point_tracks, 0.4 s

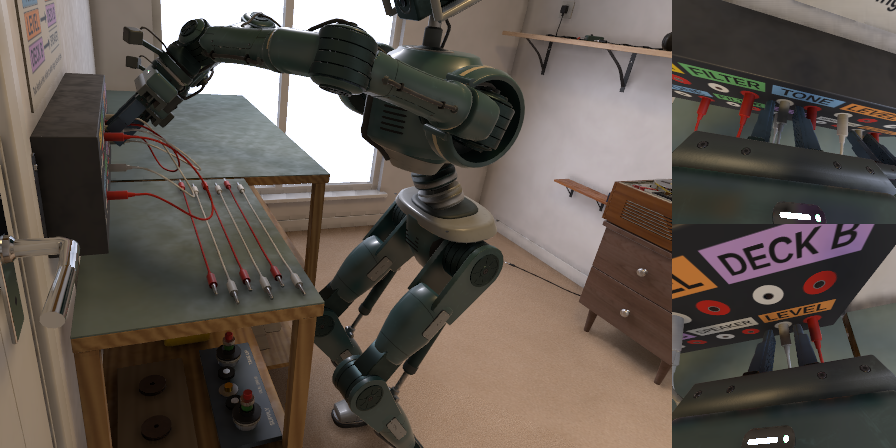R -457 -184 1016, -72 69 0, -39 -42 82, 26. L -385 -174 841, -72 69 1, -39 -42 82, 26. Base. Camera 448, 11 -91 -41
0: (159.7, 96.7, 1.015)
1: (118.9, 138.9, 0.997)
2: (118.4, 133.1, 1.035)
10: (164.2, 76.3, 0.840)
11: (114.7, 120.6, 0.861)
12: (114.9, 127.2, 0.822)
base: (0.000, 0.000, 0.000)

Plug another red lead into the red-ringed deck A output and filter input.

0: (174.0, 85.7, 1.017)
1: (133.5, 127.6, 0.998)
2: (132.4, 122.1, 1.036)
10: (175.3, 68.6, 0.842)
11: (125.6, 112.9, 0.862)
12: (126.3, 119.2, 0.824)
